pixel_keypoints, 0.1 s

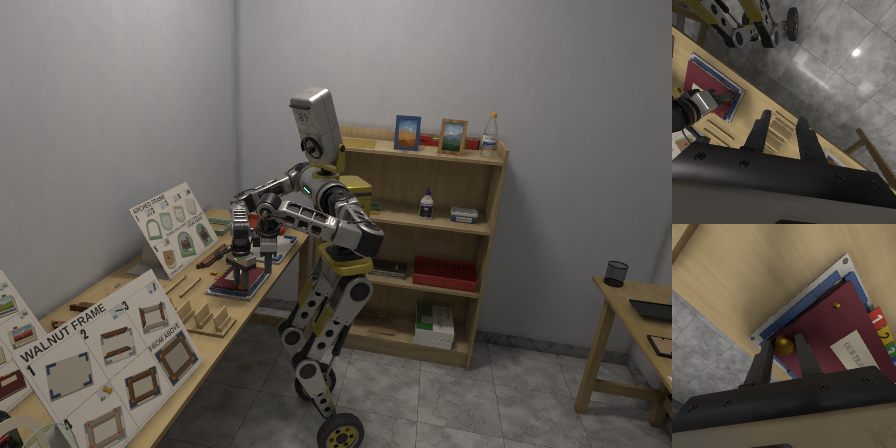R -341 215 1686, -6 94 34, -78 -26 57, 31. L -205 122 1411, -10 81 57, 12 58 -80, 36. Base. Camera 846, 6 -94 -34

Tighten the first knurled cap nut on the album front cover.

R405542500412589506398586494 L432511500 B500500500
